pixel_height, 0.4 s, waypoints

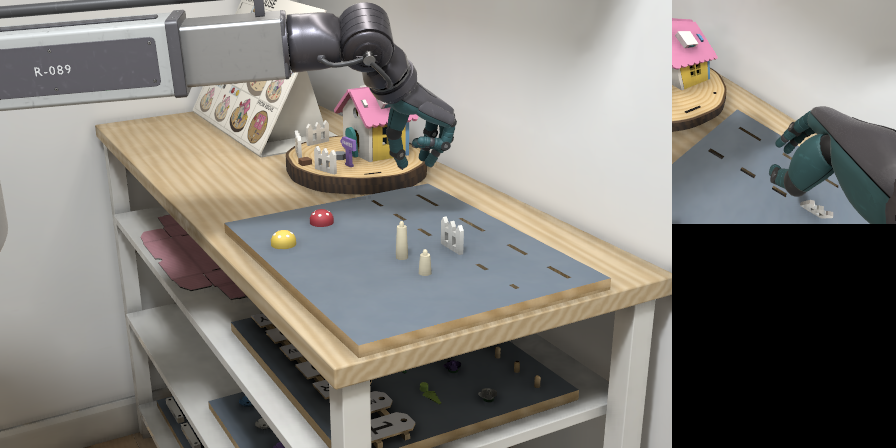R 103 389 1273, -10 98 19, 89 0 46, 26, tips 15 28 122, 24 68 123, 6 68 123, -8 31 78, -18 32 70. Base. Camera 505, -1 36 93, 100 3 0

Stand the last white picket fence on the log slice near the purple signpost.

R449206076478503489501t500500500i500500500m500500500r500500500l500500501 B500500500
